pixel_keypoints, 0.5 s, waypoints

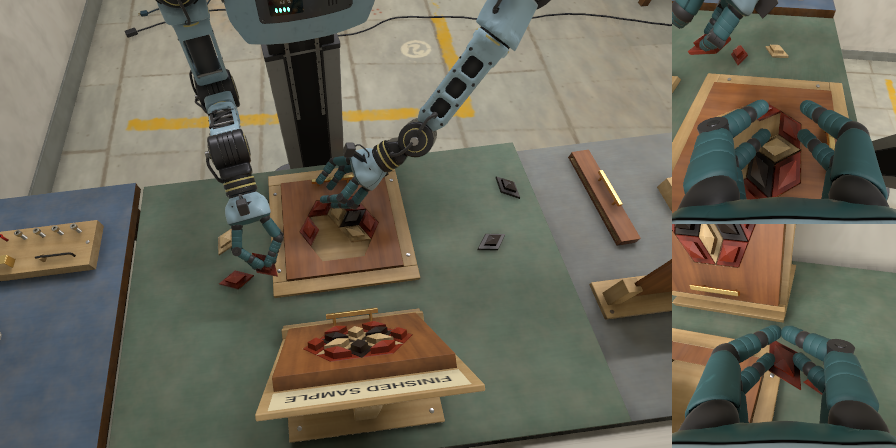R -142 72 798, 26 96 12, -95 28 -13, 0, tips 19 -10 128, 19 5 127, -19 18 131, -19 -18 131. L -14 -69 887, -77 43 46, -19 -86 48, 32, tips 19 24 131, 19 -24 131, -19 -24 131, -19 24 131. Base. Camera 1653, -4 -49 -87

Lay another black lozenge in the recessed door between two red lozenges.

R456445532488519540480526537t500500500i500500500m500488495r500512495 L602403480549448464565478462t500499500i500500500m500500500r500500500 B500500500
